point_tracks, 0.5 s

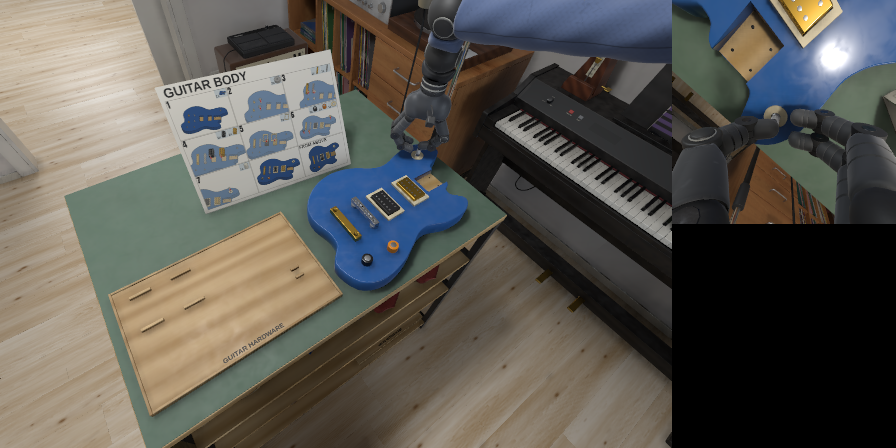R 219 -212 952, -5 59 81, -99 -16 6, 12, tips 0 -18 158, 15 17 160, -15 17 160. Base. Camera 699, 5 -59 -81
0: (425.1, 109.5, 0.855)
1: (419.7, 147.4, 0.951)
2: (408.3, 145.8, 0.952)
3: (0.000, -0.018, 0.158)
4: (0.015, 0.017, 0.160)
5: (-0.015, 0.017, 0.160)
base: (0.000, 0.000, 0.000)

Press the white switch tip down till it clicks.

0: (430.0, 105.6, 0.851)
1: (425.0, 144.3, 0.946)
2: (410.9, 142.2, 0.948)
3: (0.000, -0.024, 0.165)
